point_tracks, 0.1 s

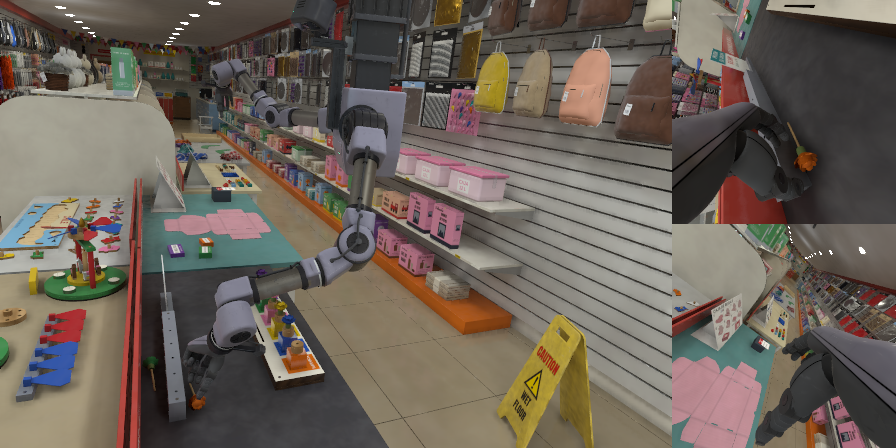R -533 -521 2075, -4 88 48, -25 -47 85, 96, tips 15 -12 123, 26 105 124, 5 106 125, -16 106 122, -40 102 103. L -323 378 1046, -40 91 -2, 43 17 -89, 57, tips 15 -11 125, 24 -83 126, 5 -83 125, -11 -40 67, -27 -37 60. Base. Camera 745, 8 -96 -28
0: (218.1, 84.5, 2.018)
1: (220.8, 114.2, 2.026)
2: (220.0, 107.8, 2.124)
3: (0.015, -0.012, 0.123)
4: (0.026, 0.105, 0.124)
5: (0.005, 0.106, 0.125)
6: (-0.016, 0.106, 0.122)
7: (-0.040, 0.102, 0.103)
10: (218.1, 337.0, 1.048)
11: (199.8, 392.4, 1.012)
12: (194.6, 376.4, 1.080)
13: (0.015, -0.011, 0.125)
14: (0.024, -0.083, 0.126)
15: (0.005, -0.083, 0.125)
16: (-0.011, -0.040, 0.067)
17: (-0.027, -0.037, 0.060)
base: (0.000, 0.000, 0.000)

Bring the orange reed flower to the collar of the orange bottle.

0: (218.1, 84.4, 2.018)
1: (220.8, 114.2, 2.026)
2: (219.9, 107.8, 2.124)
10: (218.0, 345.2, 1.055)
11: (199.9, 400.6, 1.018)
12: (194.7, 384.1, 1.086)
13: (0.015, -0.010, 0.124)
15: (0.005, -0.083, 0.126)
16: (-0.011, -0.039, 0.066)
